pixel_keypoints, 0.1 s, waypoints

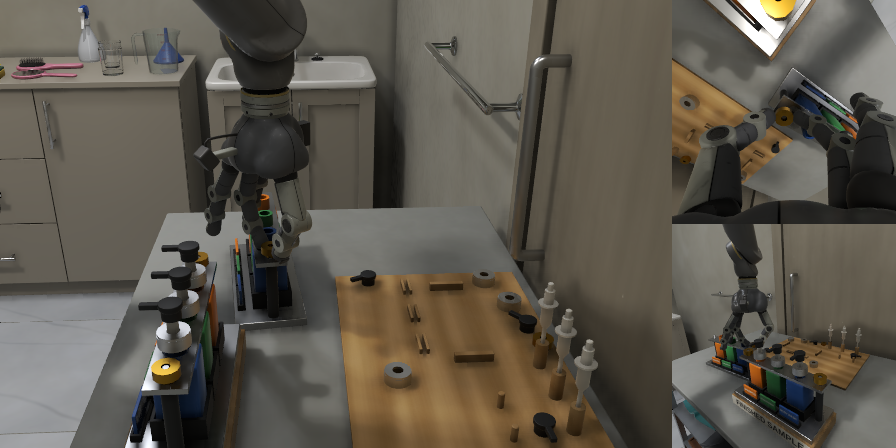R -87 21 925, -1 90 43, -65 -33 68, 23, tips 0 -24 176, 30 95 177, 0 22 178, -30 95 176. Camera 537, 0 -91 -42

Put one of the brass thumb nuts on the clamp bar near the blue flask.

R432396501445532499424514503t500497500i500513493m500503500r500513493
